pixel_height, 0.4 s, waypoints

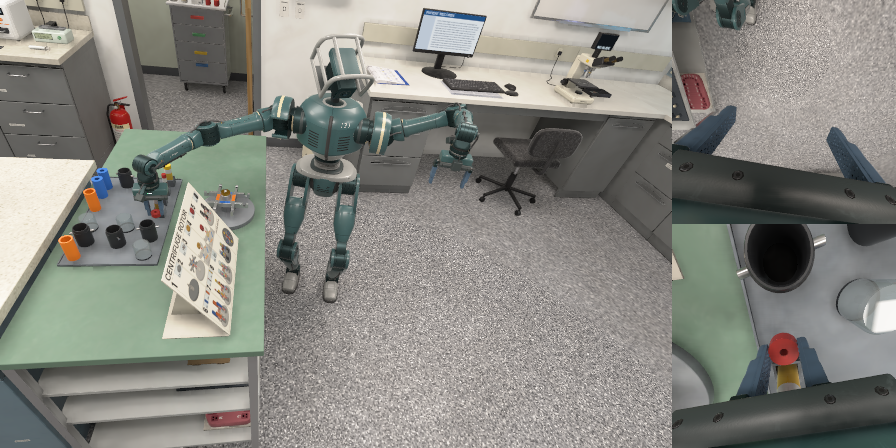R -559 974 1091, -2 100 1, -97 -1 -23, 32. L 521 749 1167, 0 100 0, 100 0 -9, 110. Base. Camera 1034, 9 65 75, 99 -13 0

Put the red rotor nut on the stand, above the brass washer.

R190194117499462498468 B500500500
